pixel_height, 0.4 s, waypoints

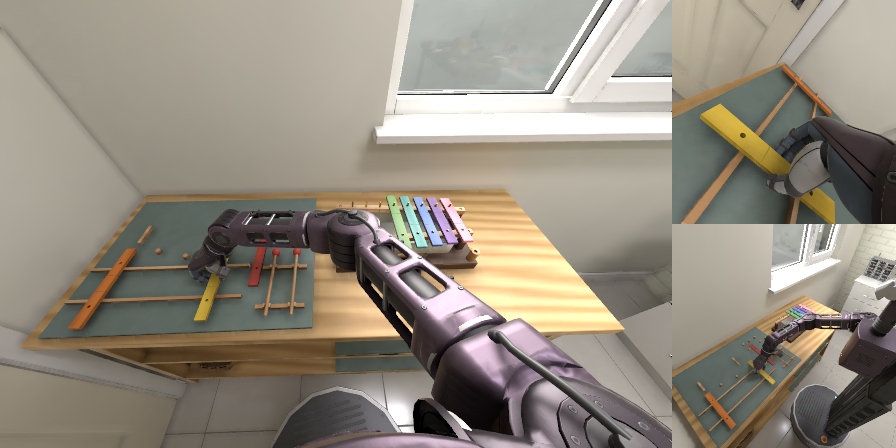R -317 523 292, -1 100 0, -100 -1 -4, 24, tips 13 20 105, 20 57 106, 5 56 106, -8 33 55, -18 33 50. Base. Head -13 47. Camera 554, 0 73 68, 100 0 0

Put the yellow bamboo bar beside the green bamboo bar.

R211271057500500500483t501514496i499494498m500494497r500500497l501500498 E500500
